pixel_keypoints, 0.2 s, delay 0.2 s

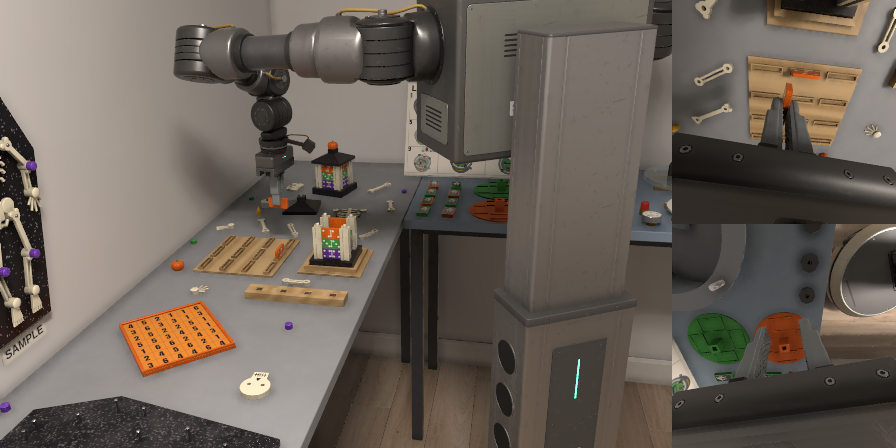R 572 -203 1706, 4 93 37, -4 37 -93, 34. L -140 -60 1569, 4 93 37, -36 36 -86, 5. Base. Camera 655, -5 -93 -37

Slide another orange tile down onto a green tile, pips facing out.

R719316500 L458393480463468482460465478 B500500500
